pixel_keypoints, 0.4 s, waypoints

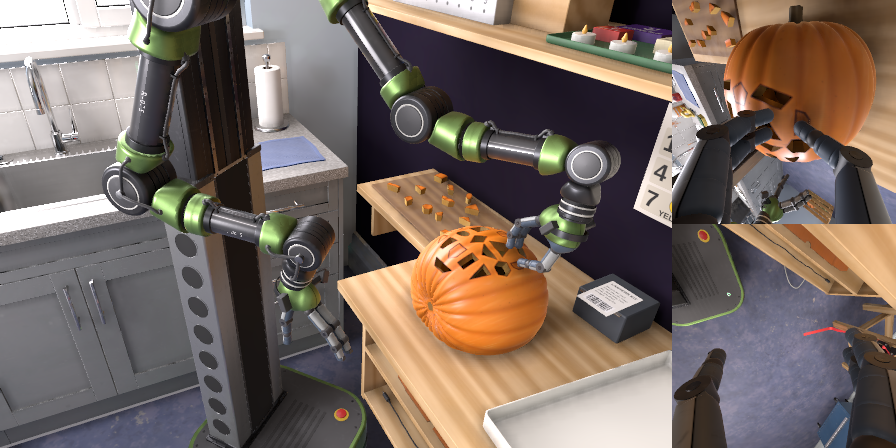R -44 236 988, 25 91 33, 78 1 -63, 126, tips 0 -75 146, 12 74 147, -12 74 147. L 373 58 1013, -37 44 82, 21 90 -39, 22, tips 0 20 145, 12 -20 146, -12 -20 146. Base. Camera 778, -1 -86 -52

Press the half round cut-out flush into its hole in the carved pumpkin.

R460598500i500500500m500500500 L730497488693561484680512495t500521500i500485500m500485500 B500500500
